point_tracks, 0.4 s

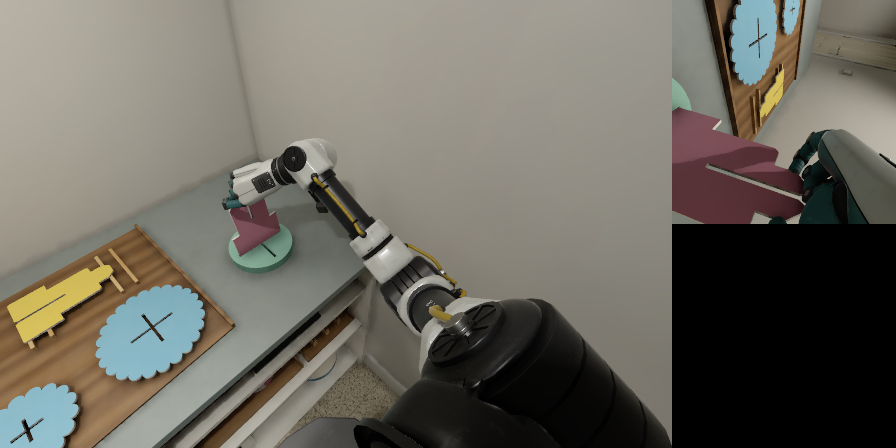R -221 -76 745, -59 -8 80, -70 55 -46, 26, tips 17 20 106, 16 76 108, 7 45 62, -11 43 56, -22 42 51. Base. Head -45 45. Camera 678, 0 -70 -71
0: (260.5, 190.6, 0.648)
1: (247.8, 185.5, 0.755)
2: (231.3, 195.4, 0.734)
3: (0.017, 0.020, 0.106)
4: (0.016, 0.076, 0.108)
5: (0.007, 0.045, 0.062)
6: (-0.011, 0.043, 0.056)
7: (-0.022, 0.042, 0.051)
base: (0.000, 0.000, 0.000)
head: (-0.784, 0.785)

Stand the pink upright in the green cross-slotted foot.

0: (262.6, 191.6, 0.654)
1: (246.7, 188.1, 0.757)
2: (235.4, 194.7, 0.742)
3: (0.018, 0.037, 0.101)
4: (0.019, 0.058, 0.101)
7: (-0.021, 0.042, 0.052)
head: (-0.782, 0.786)
